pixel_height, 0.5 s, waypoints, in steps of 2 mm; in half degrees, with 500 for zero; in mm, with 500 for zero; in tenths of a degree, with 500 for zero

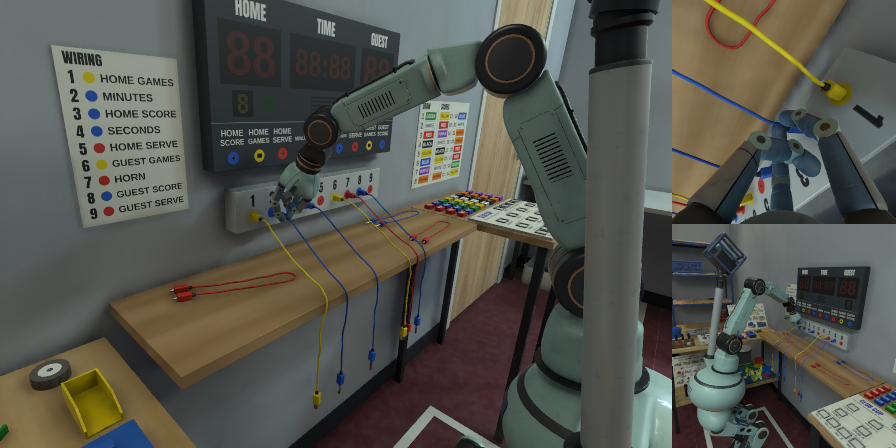R -110 275 874, -36 87 33, -64 -49 59, 14, tips 0 28 101, 9 -2 145, -8 -2 145. Base. Camera 1262, 1 32 95, 100 -5 0

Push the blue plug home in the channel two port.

R278212494500500500499t500499498i495508500m502510502 B500500500
